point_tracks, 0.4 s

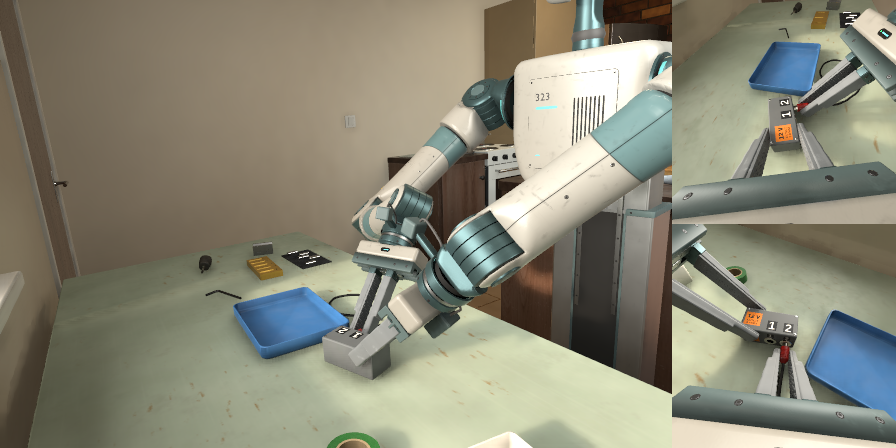R 44 189 753, -39 86 -32, -75 -9 65, 16. L 54 189 667, -46 62 63, 66 -23 71, 50. Camera 380, -8 -97 -23
0: (384.3, 269.8, 0.792)
1: (368.4, 334.6, 0.741)
2: (352.2, 329.4, 0.765)
10: (415.3, 307.6, 0.591)
11: (383.2, 336.7, 0.692)
12: (355.6, 356.3, 0.642)

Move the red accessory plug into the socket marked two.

0: (379.6, 272.4, 0.783)
1: (359.1, 336.6, 0.736)
2: (349.9, 333.5, 0.749)
10: (415.5, 307.1, 0.594)
11: (384.9, 335.5, 0.695)
12: (360.3, 352.1, 0.655)
